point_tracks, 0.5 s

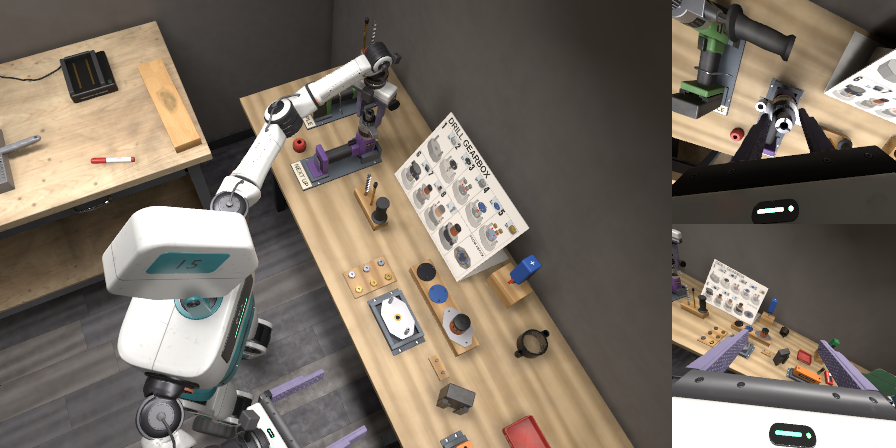R 4 343 993, 80 -23 56, 57 59 -57, 128. L 103 -331 1612, -4 43 90, 82 53 -22, 54. Base. Camera 1506, 4 -43 -90
0: (283.3, 431.2, 0.926)
1: (315.6, 373.3, 1.035)
2: (360.0, 434.4, 0.951)
10: (372.2, 90.8, 1.504)
11: (378.2, 122.3, 1.604)
12: (358.3, 110.5, 1.620)
base: (0.000, 0.000, 0.000)

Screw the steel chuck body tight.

0: (283.3, 431.2, 0.926)
1: (315.5, 373.3, 1.035)
2: (360.0, 434.4, 0.951)
10: (372.2, 90.7, 1.504)
11: (378.6, 112.2, 1.620)
12: (357.5, 120.5, 1.603)
